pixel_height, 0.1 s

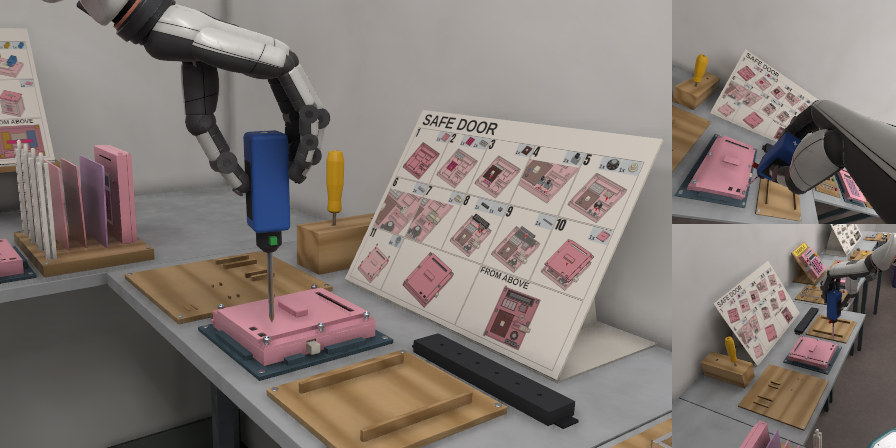R -77 135 773, 21 97 11, 90 -23 36, 37, tips 22 38 176, 29 96 178, 6 96 178, -18 91 173, -40 94 155. Base. Camera 362, 0 25 97, 100 -1 0

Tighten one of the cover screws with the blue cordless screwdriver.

R263171224499500501485t502529491i499484496m500490496l500500500 B500500500
